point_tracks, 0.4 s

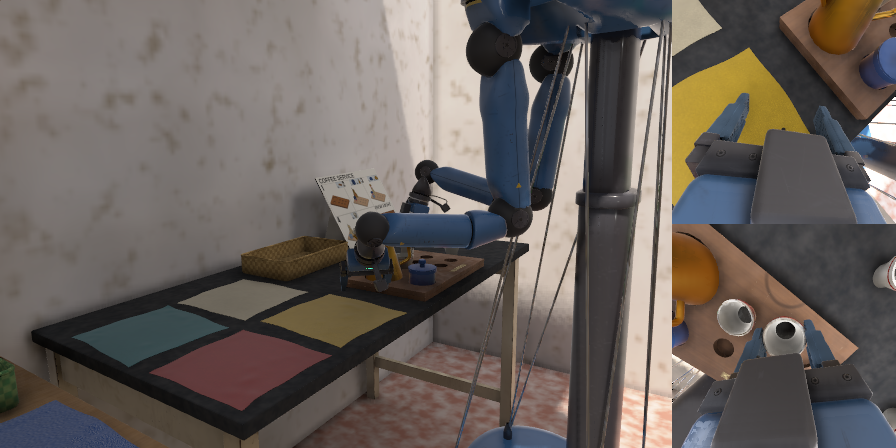R 224 53 1665, -26 96 13, -19 -18 97, 55. L 71 147 1317, -3 61 79, 100 -5 8, 94. Base. Camera 1255, -3 -98 -18
0: (416.8, 203.2, 1.650)
1: (410.0, 242.5, 1.629)
2: (402.4, 237.5, 1.701)
10: (367.5, 255.0, 1.222)
11: (386.2, 280.7, 1.322)
12: (340.7, 283.2, 1.313)
base: (0.000, 0.000, 0.000)

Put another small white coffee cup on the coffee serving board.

0: (425.5, 208.9, 1.635)
1: (418.6, 248.5, 1.615)
2: (410.9, 243.5, 1.684)
10: (367.4, 255.1, 1.222)
11: (386.1, 280.7, 1.322)
12: (340.6, 283.3, 1.313)
